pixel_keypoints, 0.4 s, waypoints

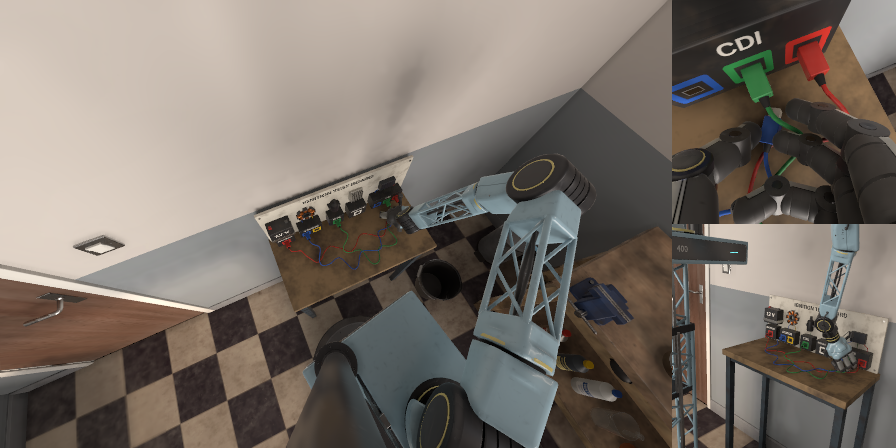R 281 -47 1230, -1 -12 99, 100 3 1, 11, tips 0 -35 179, 30 10 178, 0 -1 168, -30 -25 119. Base. Head 56 66. Camera 1132, 0 -40 -91

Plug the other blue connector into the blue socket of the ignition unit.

R564492473553487475556488475t500514497i500500500m500485490r500500501 B500500500
